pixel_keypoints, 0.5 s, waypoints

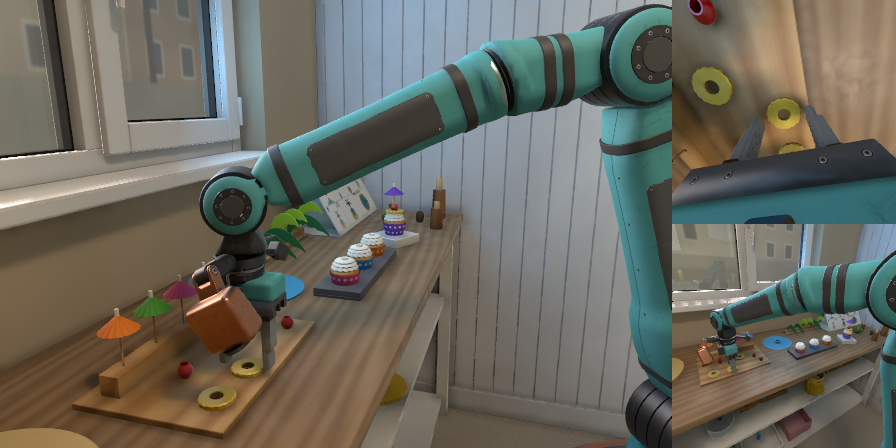R -126 186 706, 2 97 23, 95 5 -30, 57. Camera 373, -2 -97 -23

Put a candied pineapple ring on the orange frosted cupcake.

R406584504389698503434708505
